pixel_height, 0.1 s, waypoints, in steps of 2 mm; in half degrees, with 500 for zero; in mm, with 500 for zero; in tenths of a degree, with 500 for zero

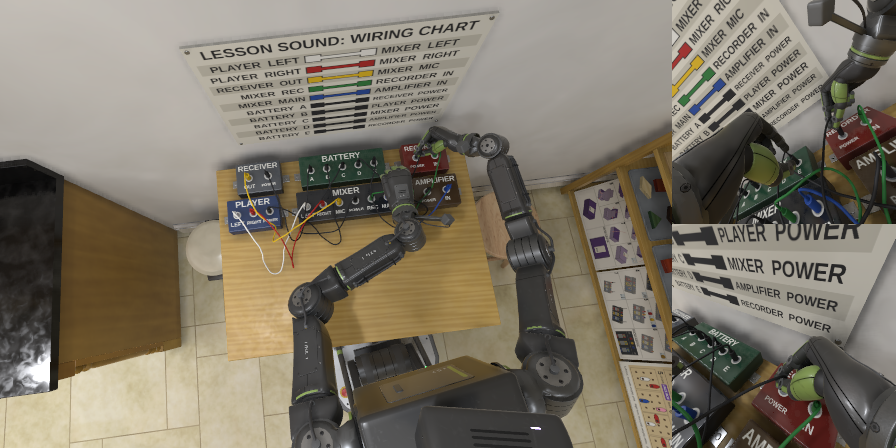R 250 1054 452, -58 78 -24, -38 0 92, 0, tips 13 43 124, 21 49 125, 6 45 63, -10 43 56, -22 41 51. L 169 993 349, -6 87 48, 11 49 -87, 6, tips 15 -32 124, 16 -62 125, 7 -43 75, -10 -40 66, -21 -39 60. Base. Camera 1965, 0 98 21, 100 0 0

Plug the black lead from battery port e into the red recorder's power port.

R417152455500499500501t503515494i499486493m500500500r500499501l501500501 L396177485500501499501t500500500i499499500m500500500r500500500l500500500 B500500500
